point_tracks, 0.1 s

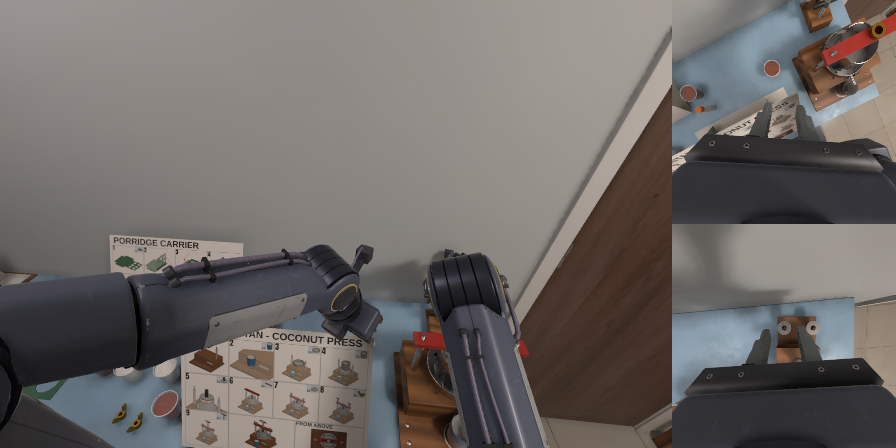R 313 237 887, 4 56 83, 100 6 -8, 38. L 39 197 546, 23 57 79, 80 35 -49, 34. Base. Camera 802, 0 -81 -59
0: (446.5, 284.5, 0.788)
1: (425.9, 298.3, 0.889)
2: (444.9, 299.8, 0.885)
10: (341.8, 304.1, 0.452)
11: (367.2, 332.9, 0.533)
12: (343.9, 318.1, 0.560)
base: (0.000, 0.000, 0.000)

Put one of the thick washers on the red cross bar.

0: (444.7, 286.5, 0.801)
1: (424.6, 299.9, 0.903)
2: (443.3, 301.3, 0.898)
10: (341.9, 304.0, 0.452)
11: (367.3, 332.8, 0.533)
12: (344.0, 318.0, 0.560)
